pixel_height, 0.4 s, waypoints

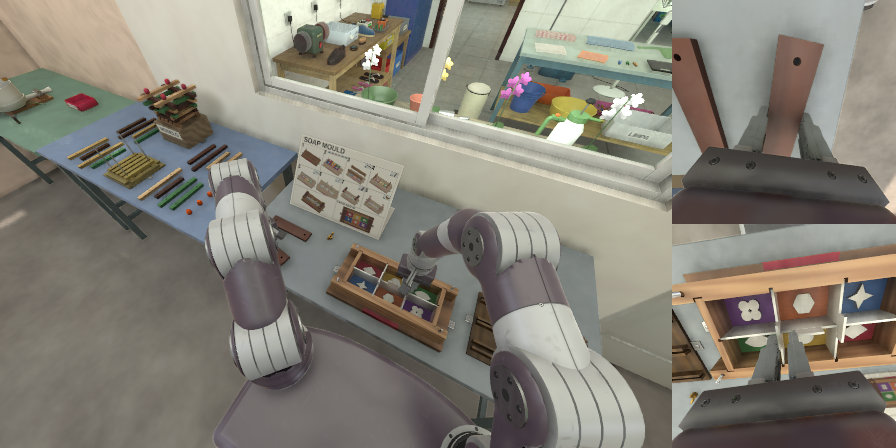R 221 731 340, 0 100 0, -91 0 42, 16. L -251 806 532, 0 100 0, -65 0 -76, 43. Base. Camera 836, 0 78 62, 100 0 0

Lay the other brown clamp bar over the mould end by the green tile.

R388271135500442500500 L280257060500514500490 B500500500
